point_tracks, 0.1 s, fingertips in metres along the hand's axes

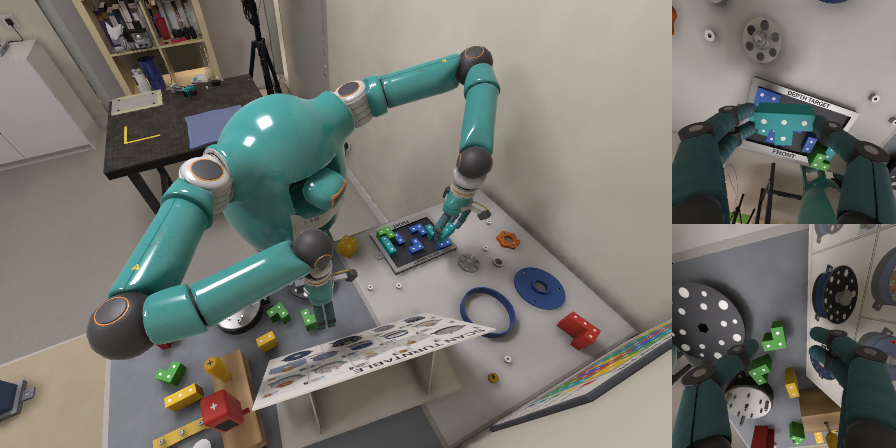R -35 196 713, 2 65 76, 27 73 -63, 56, tips 0 -37 146, 12 36 147, -12 36 147. L 314 14 854, 2 64 76, -76 50 -41, 61, tips 0 39 145, 12 -38 147, -12 -38 147. Base. Camera 787, -2 -64 -76
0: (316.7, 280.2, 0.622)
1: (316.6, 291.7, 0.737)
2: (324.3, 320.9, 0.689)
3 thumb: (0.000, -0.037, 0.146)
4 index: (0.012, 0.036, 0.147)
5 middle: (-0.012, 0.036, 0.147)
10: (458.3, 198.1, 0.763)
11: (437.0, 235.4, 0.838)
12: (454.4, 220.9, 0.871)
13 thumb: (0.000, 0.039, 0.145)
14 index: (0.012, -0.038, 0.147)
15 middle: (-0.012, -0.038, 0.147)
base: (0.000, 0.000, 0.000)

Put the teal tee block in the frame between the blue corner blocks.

0: (316.7, 280.3, 0.622)
1: (316.5, 291.7, 0.738)
2: (324.3, 321.0, 0.689)
3 thumb: (0.000, -0.038, 0.146)
5 middle: (-0.012, 0.037, 0.147)
10: (448.0, 205.0, 0.778)
11: (427.5, 237.8, 0.860)
12: (445.8, 229.5, 0.879)
13 thumb: (0.000, 0.029, 0.144)
14 index: (0.012, -0.029, 0.146)
15 middle: (-0.012, -0.029, 0.146)
